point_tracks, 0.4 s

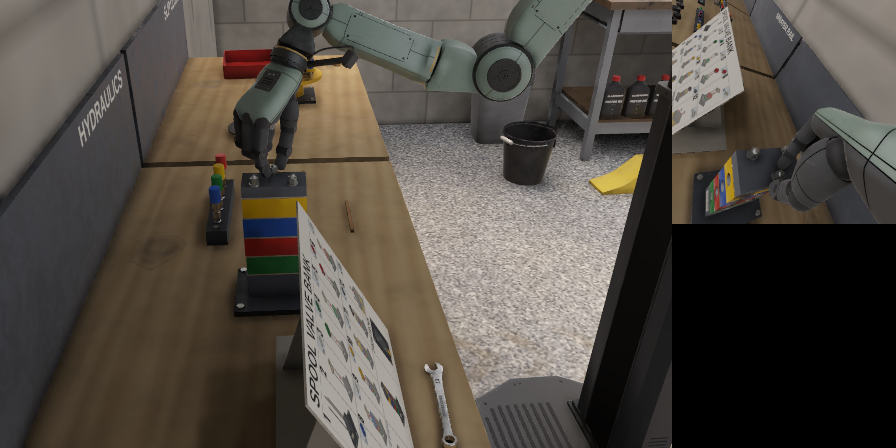R -109 -102 1122, -2 87 50, -60 39 -70, 8, tips 19 37 149, 21 75 150, 8 52 90, -13 48 80. Base. Camera 733, 1 -87 -50
0: (269.3, 96.3, 1.062)
1: (277.1, 160.8, 1.132)
2: (266.2, 166.1, 1.113)
3: (0.019, 0.037, 0.149)
4: (0.021, 0.075, 0.150)
5: (0.008, 0.052, 0.090)
6: (-0.013, 0.048, 0.080)
base: (0.000, 0.000, 0.000)

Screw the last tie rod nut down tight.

0: (269.1, 97.9, 1.065)
1: (277.8, 162.1, 1.135)
2: (267.0, 167.6, 1.115)
3: (0.019, 0.038, 0.149)
4: (0.020, 0.076, 0.151)
base: (0.000, 0.000, -0.003)
